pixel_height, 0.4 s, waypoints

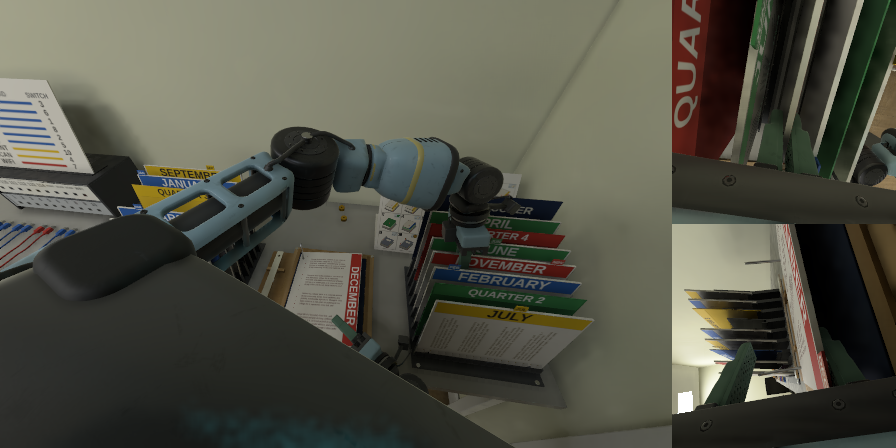R 12 618 245, -66 16 74, 22 98 -2, 60. L 290 452 323, 19 96 -20, -13 -18 -97, 5. Base. Head 30 45. Camera 681, 0 71 71, 100 0 0

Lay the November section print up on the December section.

R344343065501500500496 L448247270500500500495 B500501500
